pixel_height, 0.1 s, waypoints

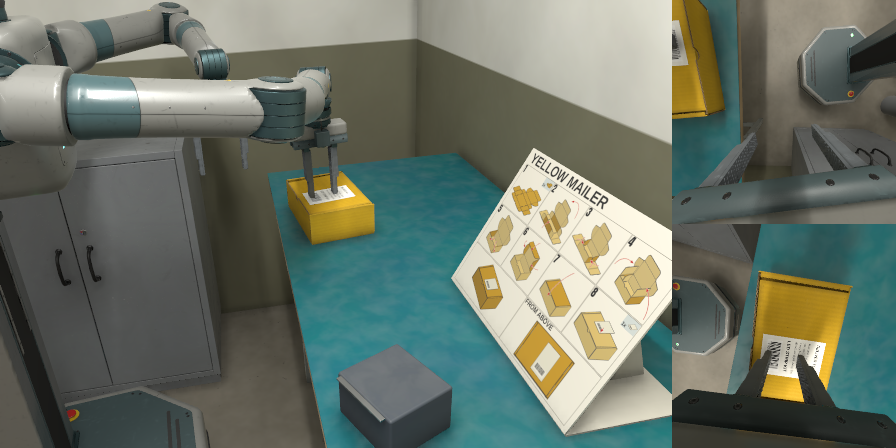R -57 521 1265, 2 100 0, 95 -2 30, 46. L -314 488 1374, -2 100 -1, -93 -3 -36, 100. Base. Camera 612, -2 44 90, 100 5 0

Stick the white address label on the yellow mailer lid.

R320193083500500500500 L223166124500500500500 B500500500
